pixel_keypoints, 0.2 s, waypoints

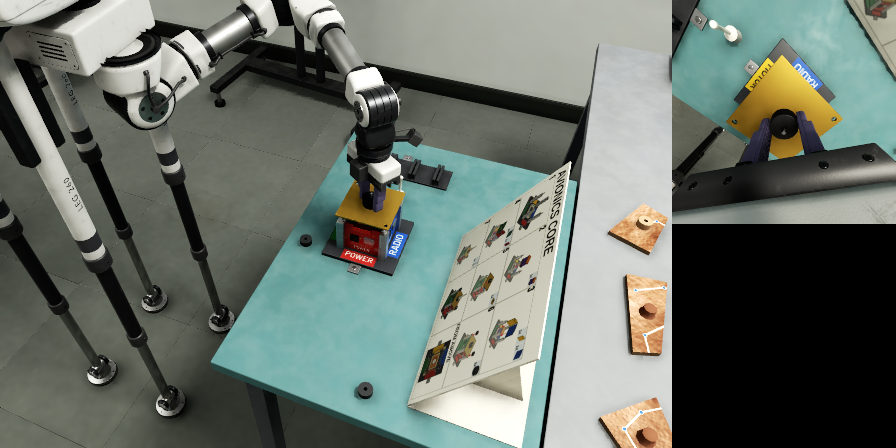R 72 -51 1092, 1 68 73, 56 60 -57, 35. Base. Camera 884, -1 -69 -73

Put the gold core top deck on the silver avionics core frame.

R537396504531460494537469513 B500500500
